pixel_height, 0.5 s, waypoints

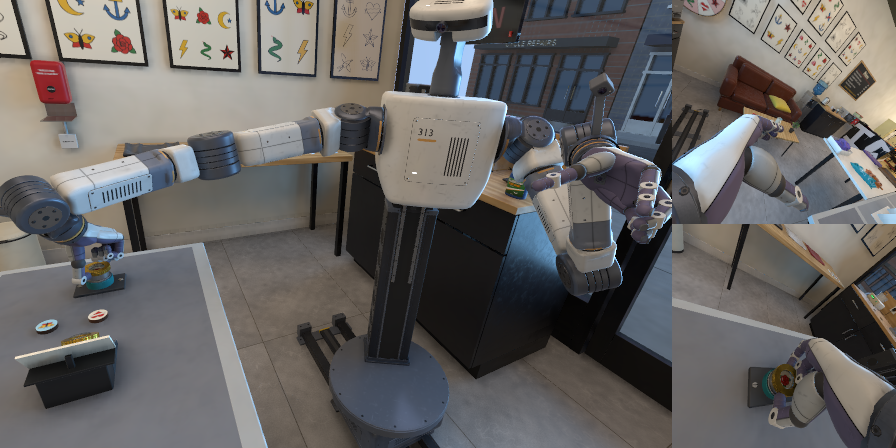R -464 416 601, 0 100 0, 5 0 100, 26, tips 16 19 107, 16 75 108, 6 45 62, -10 42 56, -22 42 51. L 318 121 396, -82 29 -49, -50 4 87, 96, tips 15 12 123, 21 -106 124, 4 -106 125, -13 -107 122, -28 -104 102. Base. Camera 449, 3 41 91, 100 -7 0

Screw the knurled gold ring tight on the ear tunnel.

R097272034500489499507t499495503i499505503m500499501r500499501l501499501 L587196328 B500500500
